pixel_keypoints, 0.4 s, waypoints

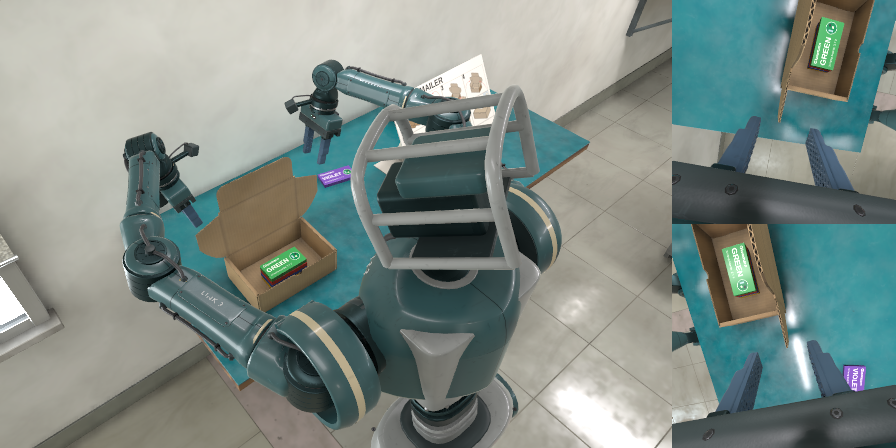R -55 -179 1378, -18 80 57, -62 -54 57, 50. L -330 -22 1225, 22 59 78, 61 54 -58, 50. Base. Camera 1128, 0 -70 -71

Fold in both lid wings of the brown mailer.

R479369535476435542470427525 L342457542372516539359492538 B500500500
